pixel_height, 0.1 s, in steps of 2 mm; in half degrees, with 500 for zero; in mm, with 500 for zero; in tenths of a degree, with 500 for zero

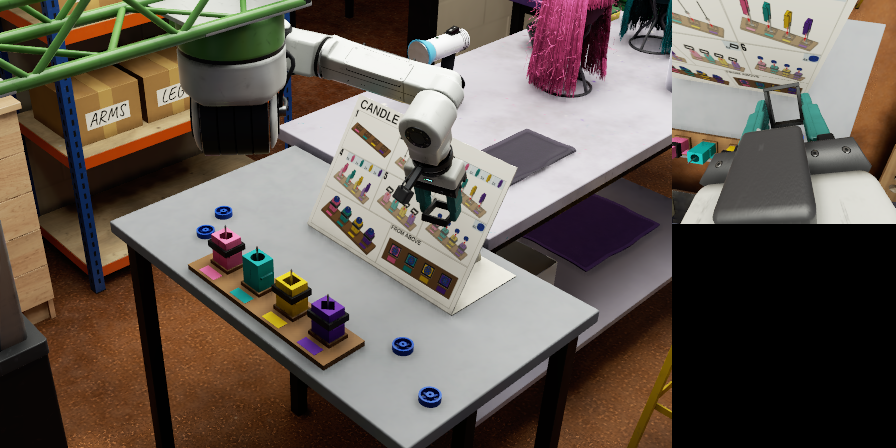R 190 869 1403, 19 92 33, 87 0 -49, 47. Base. Camera 1944, 0 54 84, 100 0 0

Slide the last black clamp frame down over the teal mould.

R408210531499536500490 B500500500
